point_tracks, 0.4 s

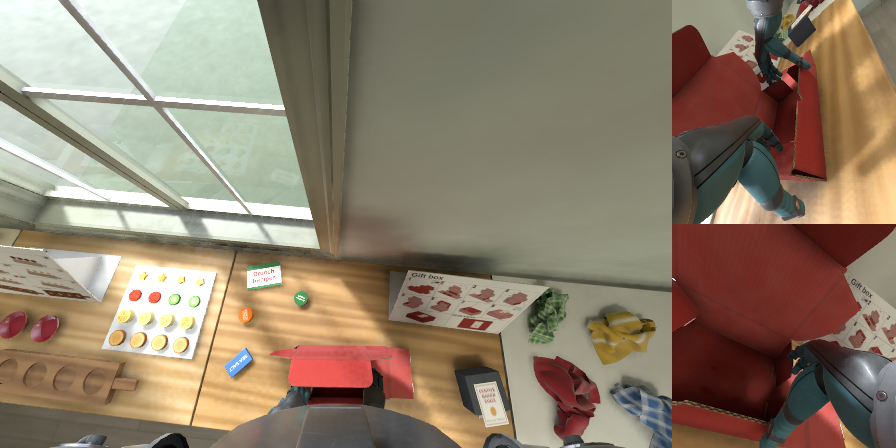R 98 550 741, -1 34 94, 24 -91 33, 96, tips 14 -9 124, 23 121 117, 2 103 125, -12 97 121. L -136 562 742, -13 16 98, -86 48 -19, 51, tips 15 -2 124, 14 -92 125, 6 -43 74, -10 -40 66. Base. Head 0 69. Camera 962, 0 -36 -93
0: (370.7, 404.6, 0.628)
1: (361.2, 410.1, 0.722)
2: (368.1, 369.4, 0.760)
3: (0.014, -0.009, 0.124)
4: (0.023, 0.121, 0.117)
5: (0.002, 0.103, 0.125)
6: (-0.012, 0.097, 0.121)
10: (291.7, 417.3, 0.625)
11: (284.2, 399.2, 0.735)
12: (303.4, 385.8, 0.749)
13: (0.015, -0.002, 0.124)
14: (0.014, -0.092, 0.125)
15: (0.006, -0.043, 0.074)
16: (-0.010, -0.040, 0.066)
base: (0.000, 0.000, 0.000)
head: (0.000, 1.199)

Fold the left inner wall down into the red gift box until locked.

0: (371.1, 398.9, 0.644)
1: (362.0, 407.7, 0.731)
2: (368.2, 369.0, 0.775)
3: (0.015, -0.007, 0.125)
4: (0.021, 0.098, 0.126)
5: (0.004, 0.104, 0.125)
10: (291.3, 416.8, 0.625)
11: (284.0, 398.5, 0.736)
12: (302.9, 385.5, 0.749)
14: (0.015, -0.090, 0.126)
head: (0.000, 1.198)
